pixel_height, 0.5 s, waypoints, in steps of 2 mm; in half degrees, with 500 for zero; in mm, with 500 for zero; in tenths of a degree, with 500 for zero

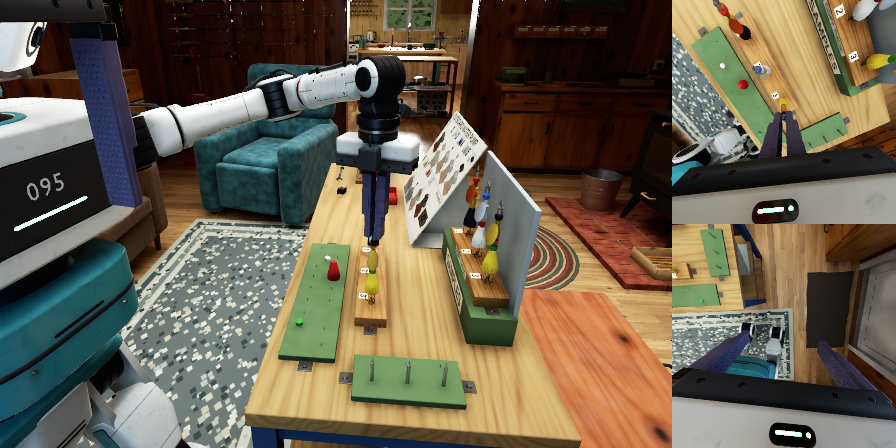R -185 119 243, 0 100 0, -29 0 -96, 128. L 69 336 679, 1 100 0, 90 -1 -43, 8. Base. Camera 1318, 0 43 90, 100 0 0

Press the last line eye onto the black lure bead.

R044226600 L373229491500500500514 B500500500
